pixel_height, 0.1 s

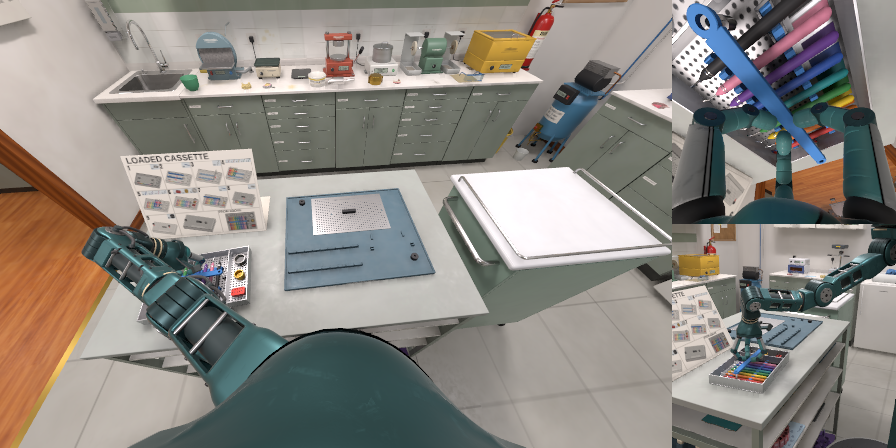R -466 642 308, -13 99 -3, -76 -12 -64, 19, tips 0 -18 135, 18 10 137, -14 8 136. Base. Camera 694, 0 78 63, 100 0 0

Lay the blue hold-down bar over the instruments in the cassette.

R185277047500500500485t500502498i492495495m506497496
